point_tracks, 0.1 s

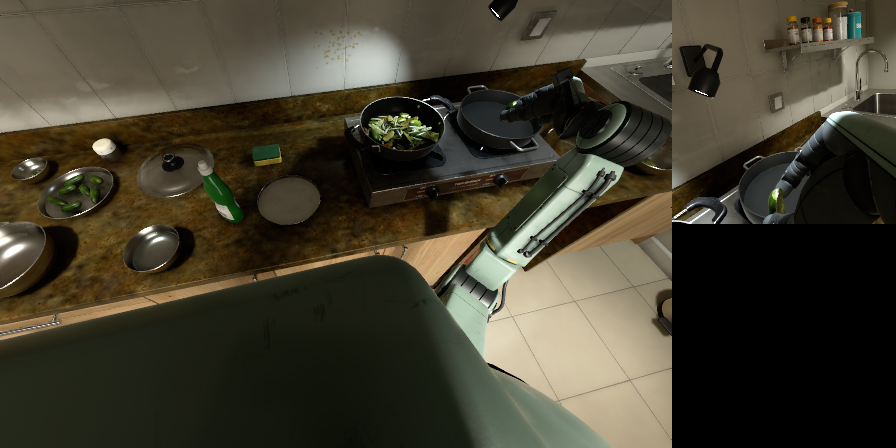R 397 -256 584, -34 -19 92, 78 -61 16, 9, tips 19 36 149, 21 75 151, 8 52 82, -14 49 73. Base. Head 76 58. Camera 1526, 0 -53 -85
0: (577.0, 94.1, 0.473)
1: (508.6, 111.8, 0.581)
2: (517.3, 104.8, 0.586)
3: (0.019, 0.036, 0.149)
4: (0.021, 0.075, 0.151)
5: (0.008, 0.052, 0.082)
6: (-0.014, 0.049, 0.073)
base: (0.000, 0.000, 0.000)
head: (1.328, 1.011)

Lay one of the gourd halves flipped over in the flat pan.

0: (576.6, 93.9, 0.472)
1: (509.6, 110.5, 0.581)
2: (515.6, 105.7, 0.584)
3: (0.020, 0.041, 0.148)
4: (0.022, 0.071, 0.150)
5: (0.008, 0.052, 0.081)
base: (0.033, 0.000, 0.002)
